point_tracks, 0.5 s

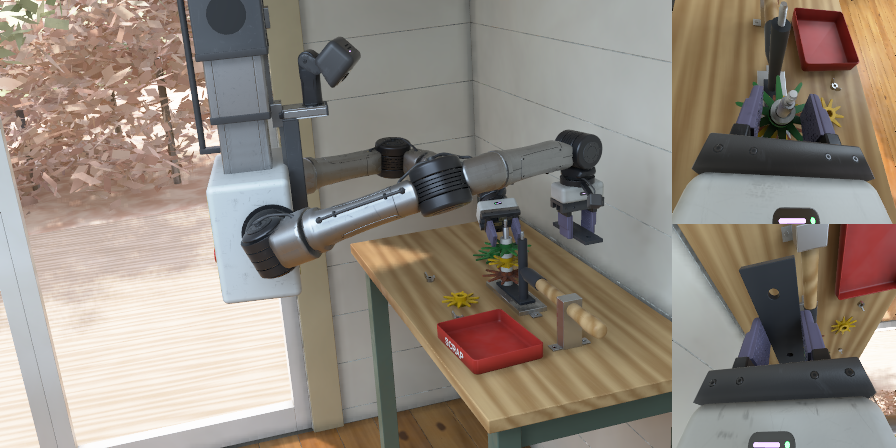R 506 11 1734, 9 94 34, -96 17 -20, 39. L 407 30 1980, 11 73 -68, -99 11 -4, 48. Base. Camera 868, -10 -94 -33
0: (576.3, 173.3, 1.694)
1: (588.7, 225.6, 1.741)
2: (563.2, 230.4, 1.728)
10: (492.7, 200.3, 2.062)
11: (490.8, 237.3, 1.979)
12: (518.8, 234.0, 1.982)
base: (0.000, 0.000, 0.000)

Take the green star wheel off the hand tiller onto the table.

0: (576.3, 173.1, 1.694)
1: (586.6, 225.8, 1.739)
2: (565.5, 229.8, 1.729)
10: (492.7, 200.2, 2.061)
11: (500.1, 236.2, 1.980)
12: (509.6, 235.1, 1.981)
